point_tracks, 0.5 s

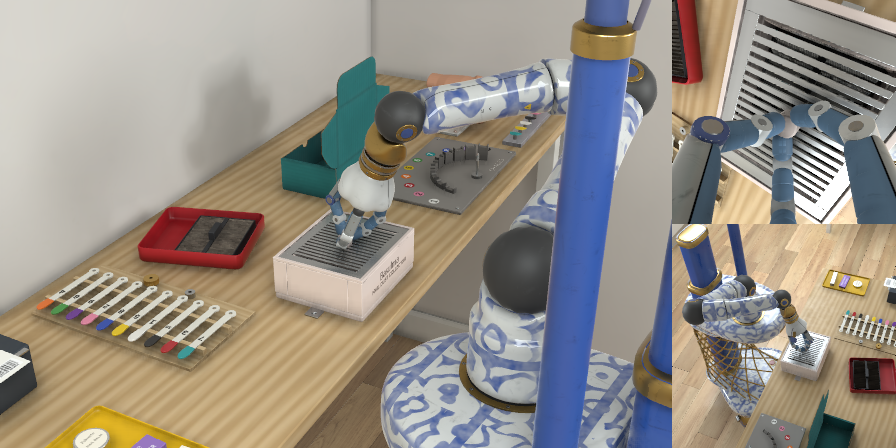R 16 15 1497, -31 67 67, 70 64 -32, 10, tips 0 -8 142, 14 7 145, -14 7 145. Base. Camera 815, -2 -88 -47
0: (369.1, 180.2, 1.417)
1: (338.2, 226.5, 1.502)
2: (351.2, 238.4, 1.493)
3: (0.000, -0.008, 0.142)
4: (0.014, 0.007, 0.145)
5: (-0.014, 0.007, 0.145)
base: (0.000, 0.000, 0.000)

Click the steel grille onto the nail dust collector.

0: (368.8, 179.8, 1.418)
1: (338.2, 226.3, 1.503)
2: (350.8, 237.8, 1.494)
3: (0.000, -0.009, 0.142)
4: (0.015, 0.007, 0.146)
5: (-0.015, 0.007, 0.145)
